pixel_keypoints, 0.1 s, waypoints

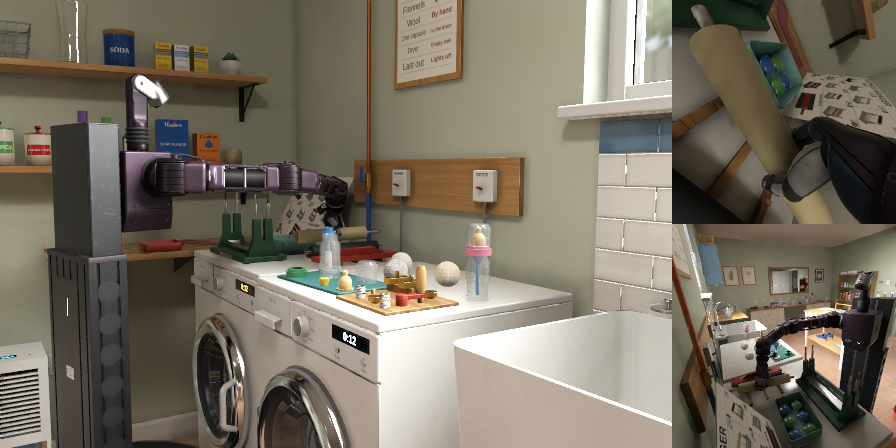R 4 43 2125, 34 91 24, -46 -6 88, 30, tips 17 17 104, 18 58 105, 3 60 105, -11 61 102, -23 57 91. Base. Camera 1157, 0 -100 -9

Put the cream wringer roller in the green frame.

R484454503498504502494503497t498538484i498478492m501486495r500495499l501498500 B500500500
